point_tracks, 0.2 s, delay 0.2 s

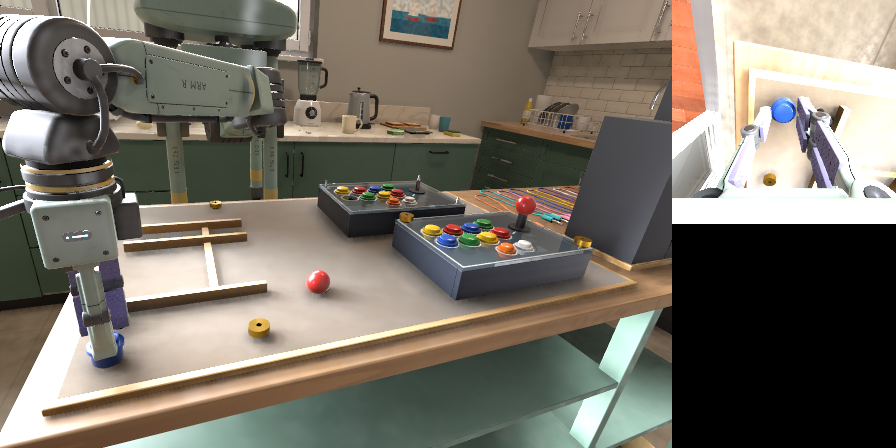R -238 106 371, -7 92 38, -50 -36 79, 33. Base. Camera 305, 8 -92 -38
0: (79.4, 217.4, 0.325)
1: (101.9, 342.6, 0.350)
2: (102.2, 311.9, 0.392)
base: (0.000, 0.000, 0.000)

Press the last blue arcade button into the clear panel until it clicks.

0: (79.8, 218.0, 0.326)
1: (102.2, 336.7, 0.358)
2: (102.5, 317.6, 0.384)
